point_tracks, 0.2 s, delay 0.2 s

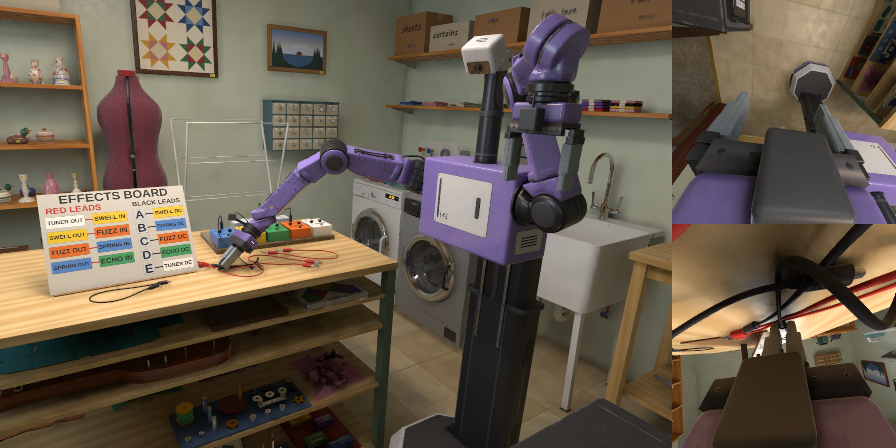R -372 132 1483, -58 75 -30, 66 22 -72, 11. L 338 -77 749, -3 96 26, -51 -24 82, 94. Base. Camera 1413, 3 -96 -26
0: (246.6, 235.1, 1.520)
1: (221.3, 261.2, 1.495)
2: (225.7, 263.8, 1.472)
10: (546.3, 103.5, 0.718)
11: (507.1, 172.2, 0.796)
12: (567.0, 182.7, 0.702)
base: (0.000, 0.000, 0.000)

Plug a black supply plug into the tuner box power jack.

0: (245.7, 225.0, 1.490)
1: (225.5, 255.4, 1.458)
2: (229.5, 256.8, 1.446)
10: (546.5, 103.6, 0.718)
11: (507.2, 172.3, 0.796)
12: (567.2, 182.8, 0.702)
